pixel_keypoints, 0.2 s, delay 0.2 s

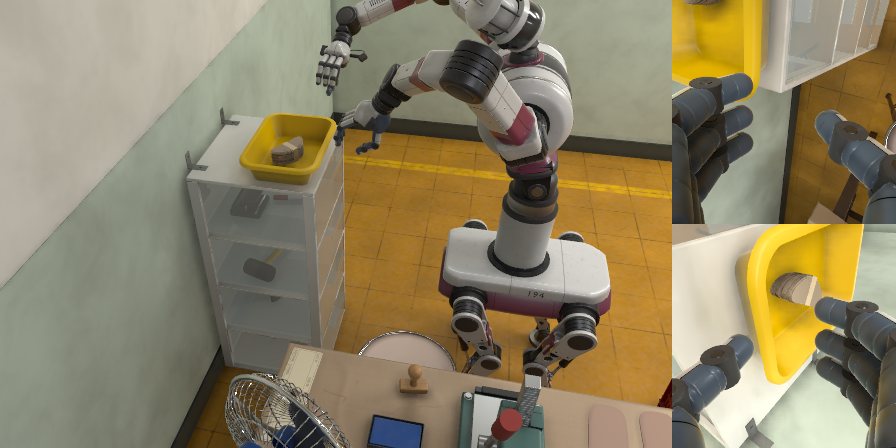R -26 -434 1893, -29 94 -20, -15 -25 -96, 41, tips 0 -30 144, 23 28 146, 0 29 146, -23 30 146. L 40 -219 1622, -50 53 69, 83 53 19, 42, tips 0 31 145, 23 -29 147, 0 -29 147, -23 -29 147. Camera 1882, -2 -78 -63

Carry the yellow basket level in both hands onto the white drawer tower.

done
